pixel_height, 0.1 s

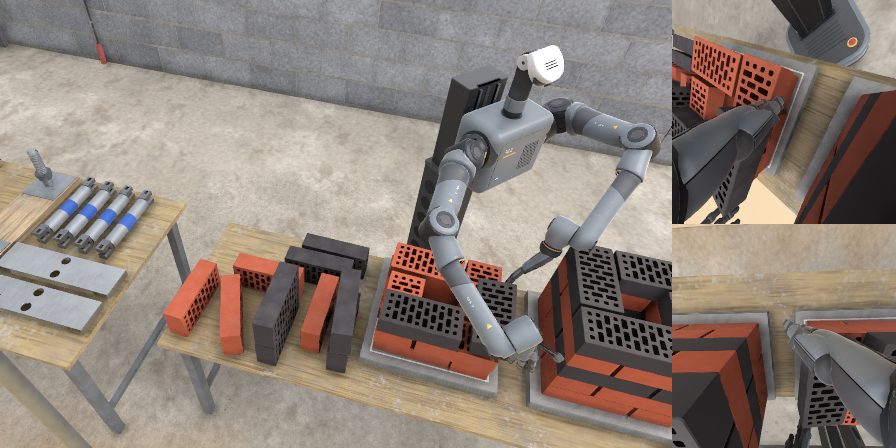R 623 1152 678, 76 35 55, -33 93 -14, 29, tips 58 103 74, 33 143 96, 6 153 101, -23 151 88. L 717 1210 906, 28 75 -60, 71 -58 -40, 28, tips 58 -103 74, 33 -143 97, 6 -153 102, -22 -142 100. Base. Camera 1455, 3 72 69, 100 -5 0

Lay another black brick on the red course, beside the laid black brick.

R531334300512507498500t500500500i500500500m500500499r503468529 L533288247495486502501t500500500i500501500m500500500r502515513 B500500500
